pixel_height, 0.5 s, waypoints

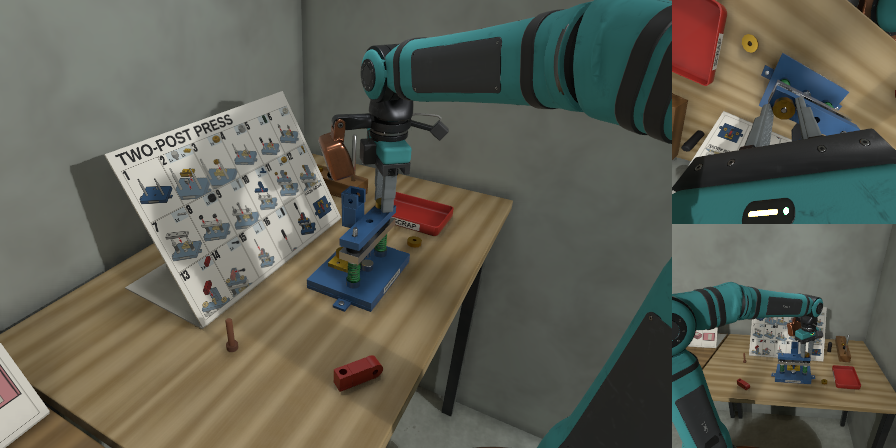R 91 393 753, 0 100 0, 19 0 -98, 33. Camera 530, 1 51 86, 100 -1 0

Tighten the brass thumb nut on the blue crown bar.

R383199137500390500488
